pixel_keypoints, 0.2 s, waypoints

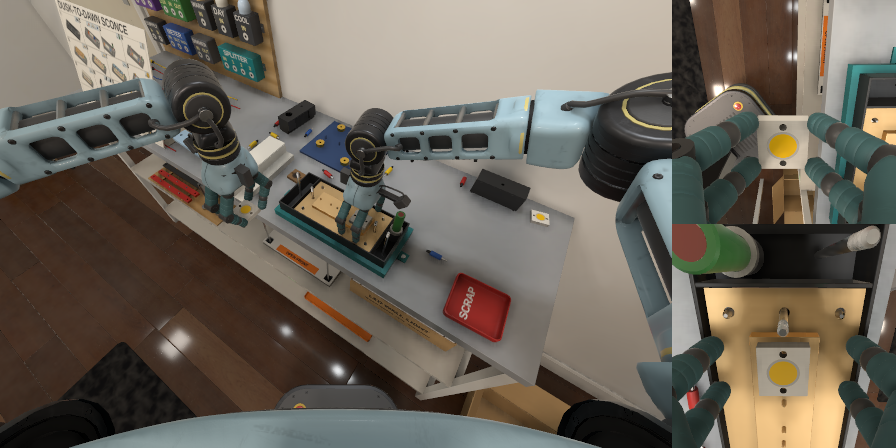R 56 -13 620, 0 56 83, -56 69 -47, 83, tips 19 -49 131, 19 50 131, -19 49 131, -19 -49 131. L -171 -31 523, 0 57 82, 58 -67 46, 32, tips 18 23 131, 19 -25 131, -19 -25 131, -19 24 131. Base. Head 0 55. Camera 1364, 0 -57 -82

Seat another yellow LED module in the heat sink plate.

R528435499534468496512512501t500500500i500499500m500500500r500499500 L402392511427456503413475516t500496499i500508498m500508498r500494499 B500500500
